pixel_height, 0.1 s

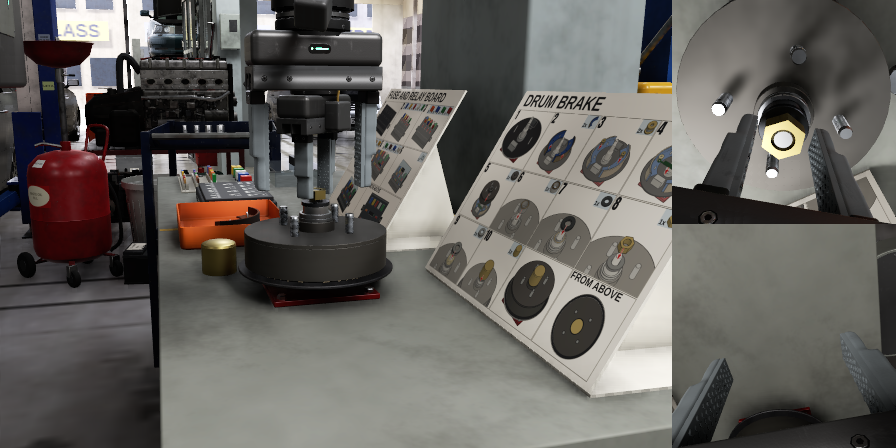R -20 78 579, 0 100 0, -96 0 -26, 80. L -27 134 870, 0 100 0, 51 0 86, 39. Camera 274, 0 21 98, 100 0 0

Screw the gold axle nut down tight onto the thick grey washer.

R312173196 L315186140500497500461
